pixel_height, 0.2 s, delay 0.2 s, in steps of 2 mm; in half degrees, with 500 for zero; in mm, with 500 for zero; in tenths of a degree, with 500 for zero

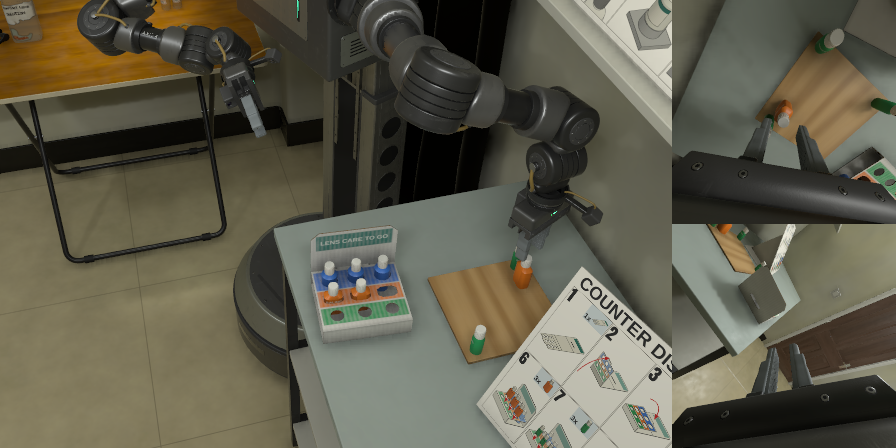R -137 922 1168, 34 26 -90, -19 -92 -34, 17. L 368 997 925, 0 100 0, -77 0 -64, 36. Base. Camera 1964, 1 71 70, 100 -2 0

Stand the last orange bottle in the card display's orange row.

R257126521500500500500 L528251478 B500500500
